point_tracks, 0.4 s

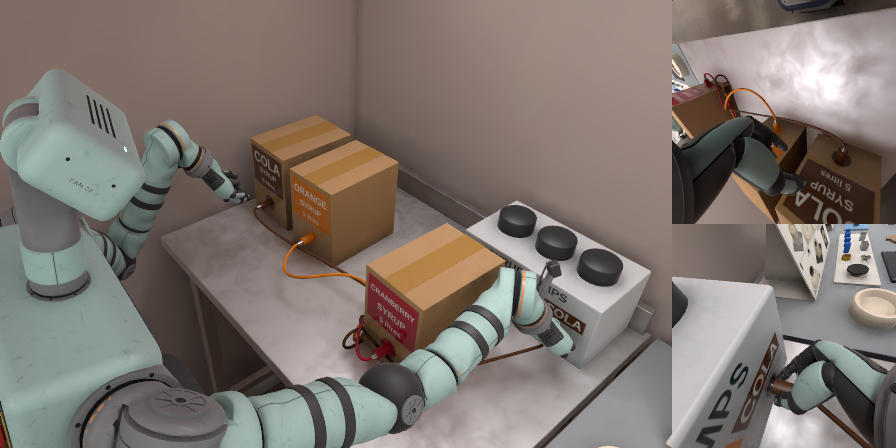R 405 207 1025, 32 15 93, 53 79 -31, 3, tips 3 28 103, 13 48 105, 5 38 52. L -211 -83 1220, 38 -9 92, -56 -82 15, 24, tips 13 -14 105, 13 -65 105, 5 -37 62. Base. Camera 828, 0 -80 -60
0: (558.3, 338.0, 0.913)
1: (550.9, 330.0, 1.029)
2: (559.1, 340.7, 1.021)
3: (0.003, 0.028, 0.103)
4: (0.013, 0.048, 0.105)
5: (0.005, 0.038, 0.052)
10: (206.3, 186.8, 1.110)
11: (233.4, 177.2, 1.224)
12: (244.1, 193.5, 1.217)
13: (0.013, -0.014, 0.105)
14: (0.013, -0.065, 0.105)
15: (0.005, -0.037, 0.062)
base: (0.000, 0.000, 0.000)

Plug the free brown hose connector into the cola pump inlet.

0: (557.4, 338.4, 0.914)
1: (550.6, 330.3, 1.030)
2: (557.7, 339.5, 1.023)
3: (0.017, 0.061, 0.086)
4: (0.020, 0.017, 0.086)
10: (208.3, 186.7, 1.112)
11: (235.2, 177.4, 1.226)
12: (245.8, 193.5, 1.220)
13: (0.014, -0.015, 0.104)
14: (0.013, -0.064, 0.105)
